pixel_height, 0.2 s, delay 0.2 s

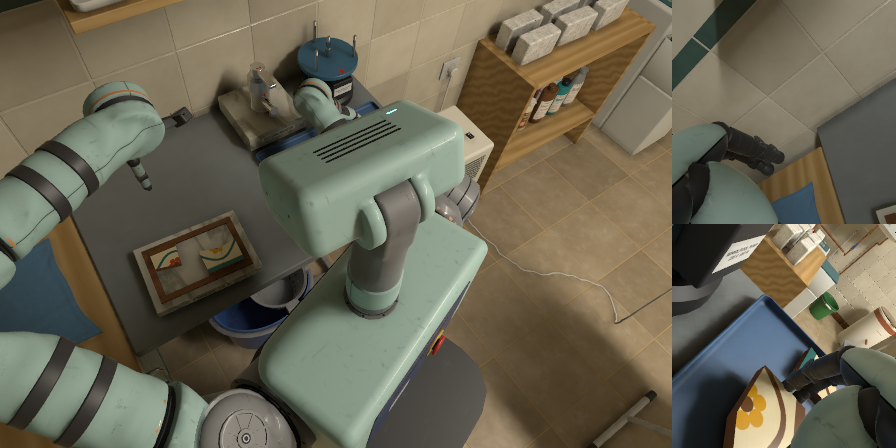R 67 986 910, 1 100 1, 87 -1 49, 74, tips 13 -4 105, 18 82 106, 4 83 105. L -297 618 482, 0 100 0, 80 0 -60, 81, tips 13 10 103, 18 -89 104, 3 -90 105. Base. Camera 1016, 4 84 53, 100 -5 0

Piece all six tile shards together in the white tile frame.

R328135067500458500485t500512502i500491501m500497500 L123167399500500500500 B500500500
